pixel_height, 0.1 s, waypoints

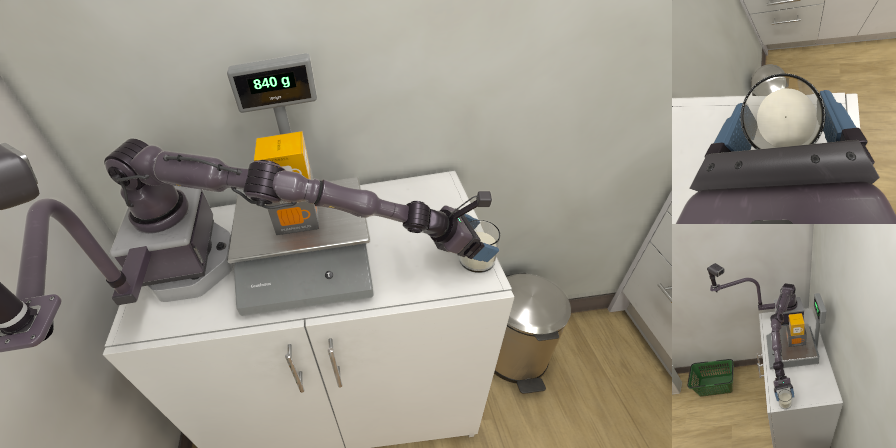R 224 688 635, 77 62 16, 20 0 -98, 79. Camera 758, -9 68 72, 99 13 0

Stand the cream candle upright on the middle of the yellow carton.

R478238072500500500490
